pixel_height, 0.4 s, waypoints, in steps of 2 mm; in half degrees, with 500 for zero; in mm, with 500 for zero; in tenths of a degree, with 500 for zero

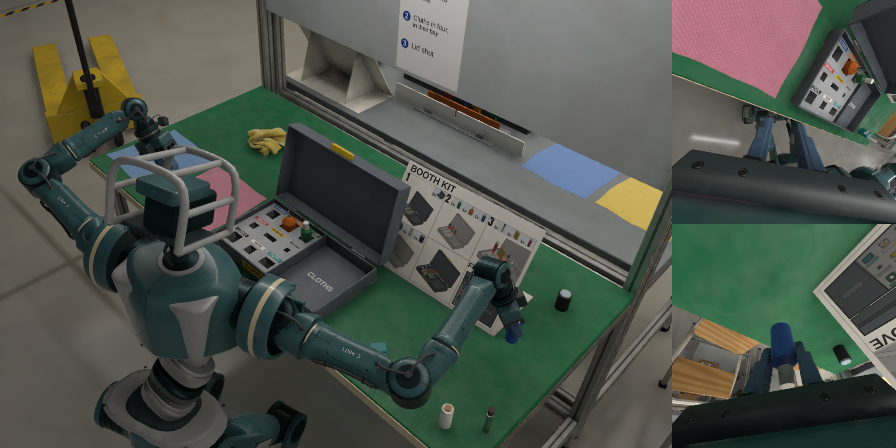R 431 1170 1008, 42 90 6, -12 -1 99, 31. L -449 1101 1498, 42 88 -22, 78 -47 -40, 30. Base. Camera 2094, 1 65 76, 100 -1 0

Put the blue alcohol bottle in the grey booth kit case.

R451299474499484500496 L172173497 B500500500
